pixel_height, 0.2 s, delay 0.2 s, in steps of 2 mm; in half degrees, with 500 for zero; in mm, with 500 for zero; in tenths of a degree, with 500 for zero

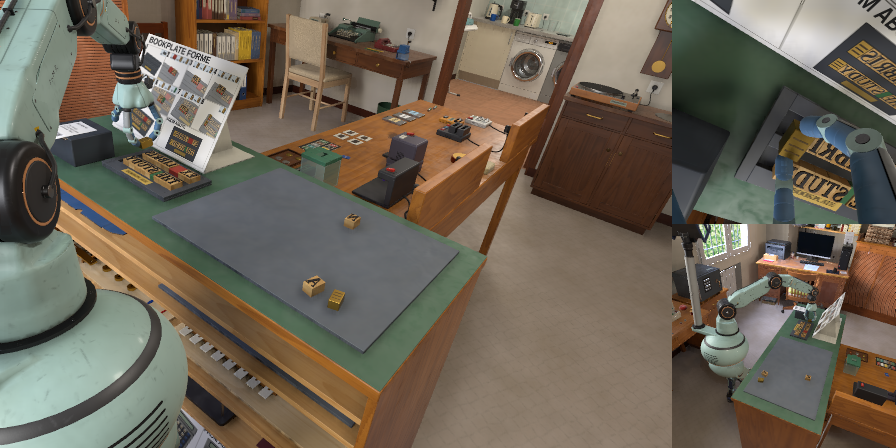R -454 487 1136, 7 99 8, 81 -1 -59, 93, tips 0 -111 126, 23 12 147, -23 13 148. Base. Camera 1412, 7 51 85, 99 -14 0

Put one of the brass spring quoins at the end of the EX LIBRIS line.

R140137460501500500485t500500500i493499498m507499498
